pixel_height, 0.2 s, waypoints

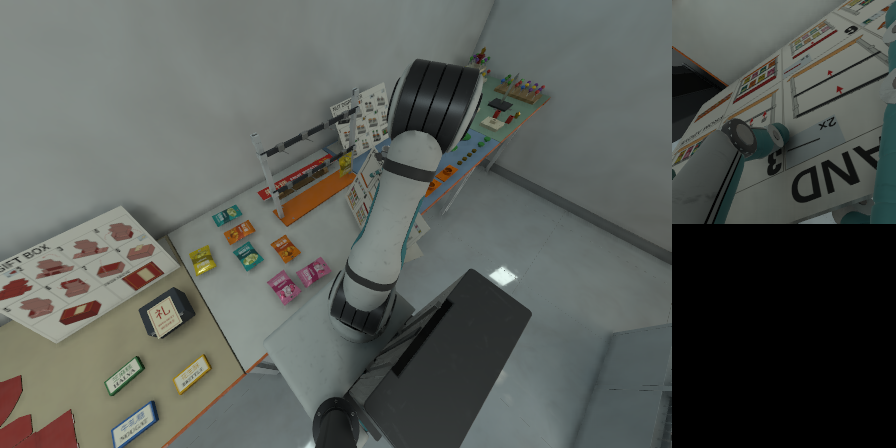R 206 624 580, -26 96 -10, 89 28 35, 0, tips 0 -7 146, 98 -32 141, 7 6 147, -4 5 149, -96 -31 142. Base. Camera 864, 0 82 57, 100 0 0

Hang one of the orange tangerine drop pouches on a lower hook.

R391192229500500500517t500521484i496502503m485483485r516478482l500500500
